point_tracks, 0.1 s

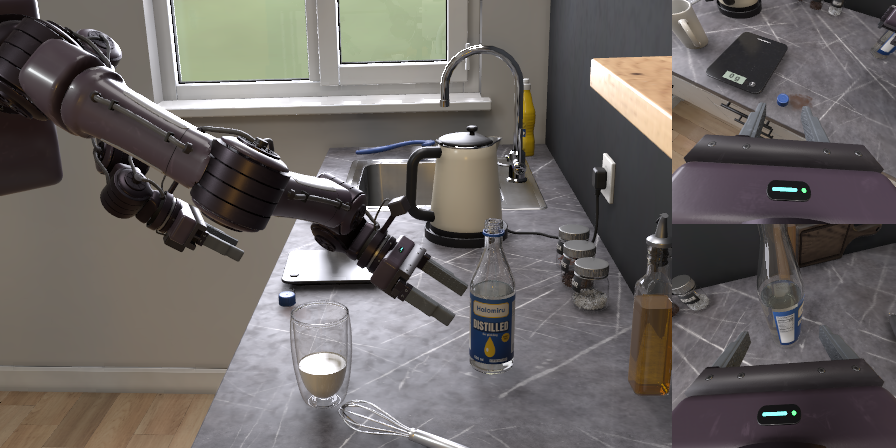R 176 116 1253, 83 55 -10, -31 32 -89, 100. L -182 42 1457, 80 45 40, 28 30 -91, 50. Camera 621, -4 -95 -32
0: (384.8, 255.9, 1.264)
1: (458.2, 284.6, 1.307)
2: (443.2, 316.5, 1.199)
10: (171.6, 216.2, 1.410)
11: (235.0, 253.6, 1.425)
12: (228.2, 240.6, 1.489)

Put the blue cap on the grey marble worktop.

0: (365.0, 234.5, 1.264)
1: (439.1, 264.0, 1.306)
2: (422.1, 293.9, 1.199)
10: (171.6, 216.2, 1.410)
11: (235.1, 253.5, 1.425)
12: (228.2, 240.6, 1.489)
